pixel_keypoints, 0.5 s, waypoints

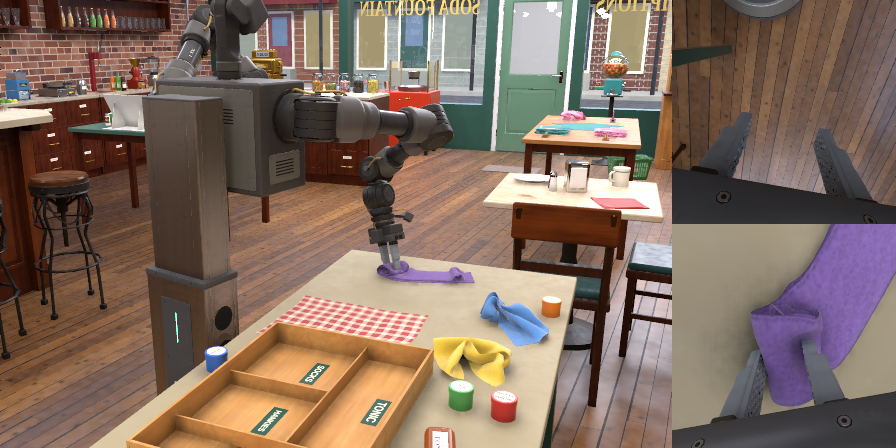R 165 123 1953, 19 98 -1, 55 -11 -83, 34. L -254 -175 2188, 0 96 26, -86 -14 50, 59. Base. Camera 657, 0 -96 -26

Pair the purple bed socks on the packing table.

R548501498553562493559560503 L421365500
